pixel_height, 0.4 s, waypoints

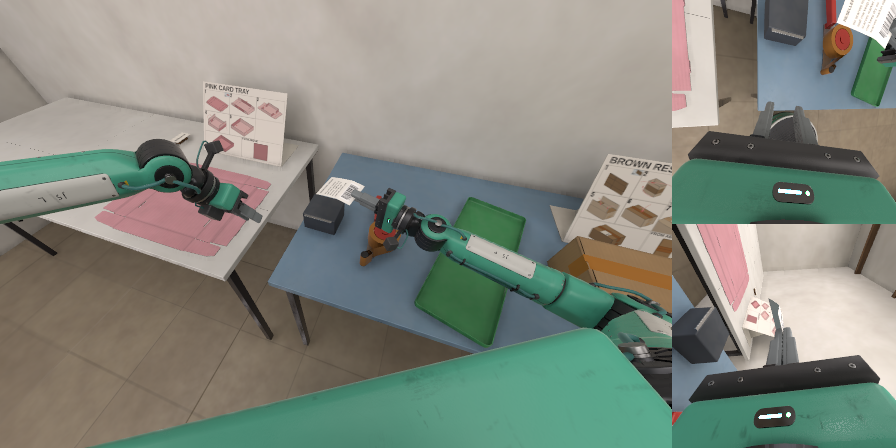R 53 435 479, -83 -6 56, -2 -99 -14, 0. L -203 431 401, 41 87 26, 86 -28 -44, 30. Base. Head -11 49. Camera 697, 0 75 66, 100 0 0

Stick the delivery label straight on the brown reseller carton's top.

R378193273495452472499 L298218251520541497500 B500500500
